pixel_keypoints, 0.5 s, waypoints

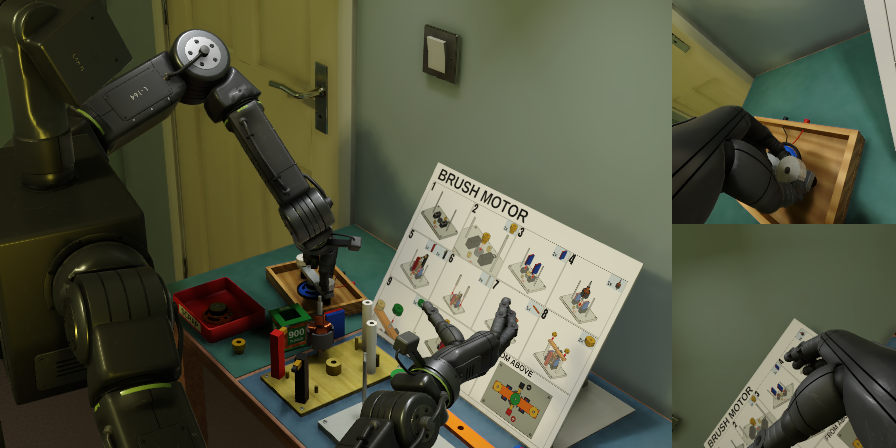R 166 106 1196, -2 -59 81, 100 -1 1, 81, tips 13 -10 103, 18 89 104, 3 90 105, -11 90 102, -24 88 86. L -15 101 1637, 0 89 45, -19 45 -87, 10, tips 13 -23 104, 13 -55 105, 6 -37 60, -9 -34 53, -18 -33 48. Base. Camera 884, 0 -89 -45

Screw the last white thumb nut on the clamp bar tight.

R641724501590623501667621501 L491495501485589507497587494t502481495i503517494m500500496r500500497l500500497 B500500500
